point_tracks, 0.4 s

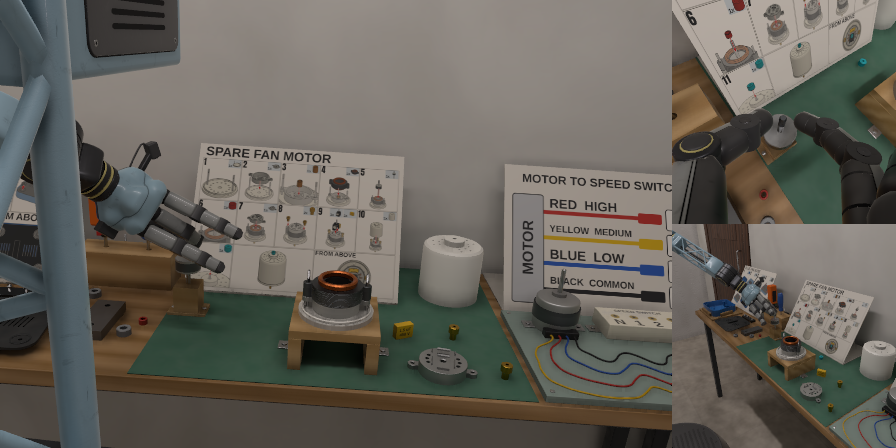R -264 22 1009, 48 46 75, 77 19 -61, 21, tips 0 -24 176, 30 125 157, 0 21 178, -30 125 157. Base. Camera 1285, 6 -95 -32
0: (131.9, 202.4, 0.920)
1: (176.1, 233.2, 1.022)
2: (190.5, 238.1, 0.997)
3: (0.000, -0.024, 0.176)
4: (0.030, 0.125, 0.157)
5: (0.000, 0.021, 0.178)
6: (-0.030, 0.125, 0.157)
base: (0.000, 0.000, 0.000)

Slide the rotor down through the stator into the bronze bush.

0: (131.4, 203.7, 0.921)
1: (177.3, 235.0, 1.020)
2: (188.4, 238.9, 1.001)
3: (0.000, -0.022, 0.176)
